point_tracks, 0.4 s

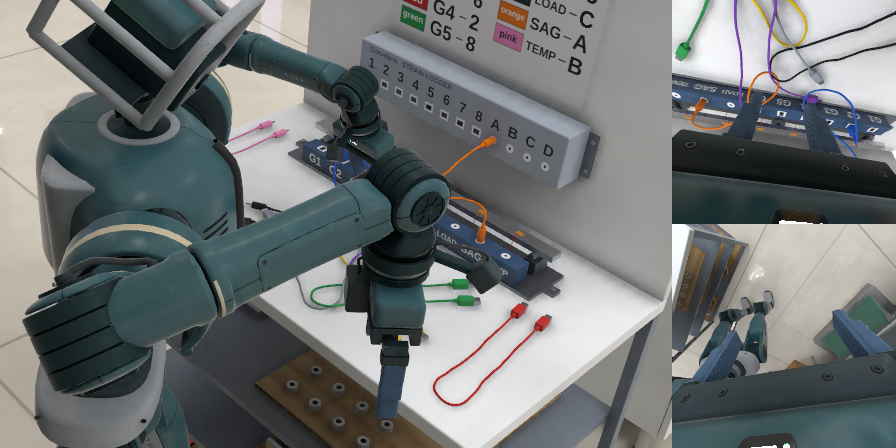R 46 141 1005, -8 82 56, 5 57 -82, 110. L 63 -82 1797, 14 68 72, -68 -46 57, 50. Base. Camera 1090, 8 -82 -56
0: (394.5, 268.1, 0.938)
1: (375.2, 320.8, 1.059)
2: (386.4, 408.9, 0.952)
10: (361.4, 127.9, 1.711)
11: (356.4, 169.2, 1.817)
12: (383.4, 185.9, 1.777)
base: (0.000, 0.000, 0.000)

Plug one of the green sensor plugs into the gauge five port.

0: (394.9, 268.3, 0.938)
1: (375.5, 321.0, 1.059)
2: (386.7, 409.1, 0.952)
10: (359.0, 130.6, 1.720)
11: (352.0, 172.4, 1.825)
12: (379.4, 188.8, 1.787)
